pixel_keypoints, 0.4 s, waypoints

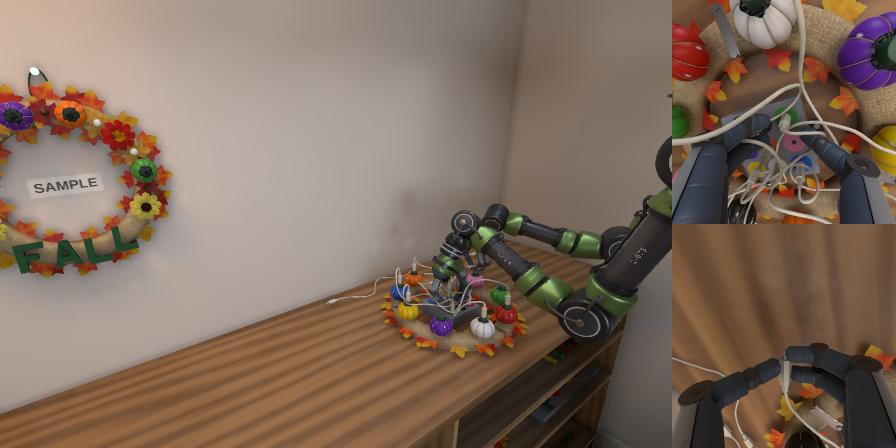R 514 167 1314, 1 94 35, 34 32 -88, 5, tips 0 -11 128, 12 10 130, -12 12 131. L 344 226 1045, 20 93 31, -97 24 -10, 32, tips 0 26 146, 12 -23 147, -12 -22 146. Base. Camera 630, -3 -95 -31

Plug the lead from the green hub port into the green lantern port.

R639499464634544461636546469t500505498i500497498m500492495 L609550495604608494623600495t500501500i500500500m500498500 B500500500
